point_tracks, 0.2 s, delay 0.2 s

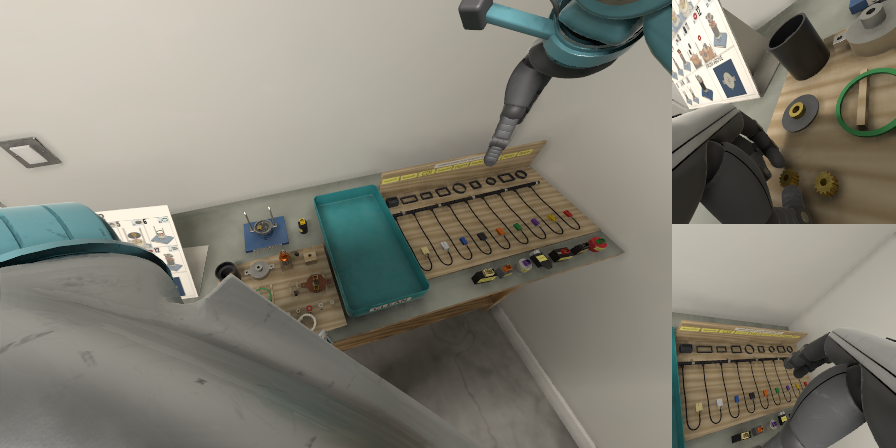R 225 -123 350, 0 61 79, 55 -66 51, 96, tips 15 -12 123, 21 106 124, 4 106 125. L -275 300 740, -3 59 80, 86 43 -28, 12, tips 18 -28 107, 18 -66 108, 6 -44 74. Base. Camera 780, 0 -61 -79
0: (564.4, 23.7, 0.255)
1: (491.5, 154.8, 0.320)
2: (510.6, 112.7, 0.379)
3: (0.015, -0.012, 0.123)
4: (0.021, 0.106, 0.124)
5: (0.004, 0.106, 0.125)
10: (225.9, 315.3, 0.643)
11: (243.0, 331.3, 0.735)
12: (234.5, 325.1, 0.744)
13: (0.018, -0.028, 0.107)
14: (0.018, -0.066, 0.108)
15: (0.006, -0.044, 0.074)
base: (0.000, 0.000, 0.000)

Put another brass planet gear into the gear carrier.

0: (564.5, 23.6, 0.254)
1: (491.6, 154.8, 0.320)
2: (510.6, 112.6, 0.379)
10: (226.6, 316.1, 0.648)
11: (243.5, 331.9, 0.740)
12: (235.1, 325.8, 0.749)
13: (0.018, -0.029, 0.106)
14: (0.018, -0.064, 0.108)
